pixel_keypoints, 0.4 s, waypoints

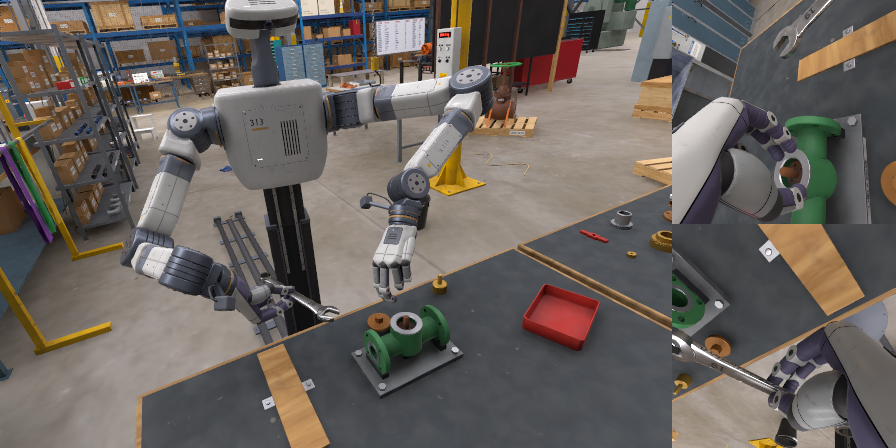R -99 147 754, 79 -18 59, -6 93 36, 0, tips 15 39 124, 24 53 125, 5 54 124, -10 43 56, -22 42 51. L 122 140 756, 21 93 30, 57 -37 73, 31, tips 15 -22 125, 24 -68 126, 6 -68 126, -10 -40 66, -21 -39 60. Base. Camera 1492, -9 -89 -45

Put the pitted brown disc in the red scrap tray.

R398630500452596500452609500t509544472i493476486m500479487r500500500l501500501 L556526479574605450557615478t500495500i500503499m500502499r500500500l500500501 B500500500
